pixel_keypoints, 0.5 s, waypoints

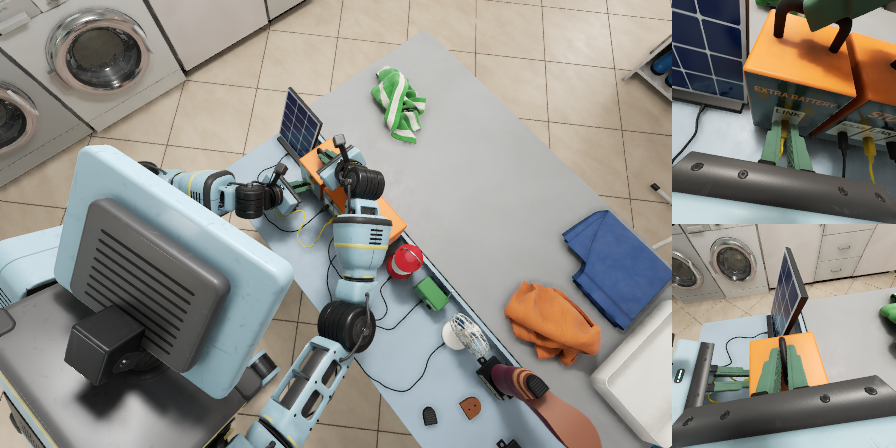R -28 -181 970, -43 -45 78, 78 -62 8, 10. L -92 -108 1053, 58 -26 78, 62 76 -21, 10. Base. Camera 1685, 2 -28 -96

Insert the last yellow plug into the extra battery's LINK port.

R509420500480406499497388501 L438455501473452499462433503
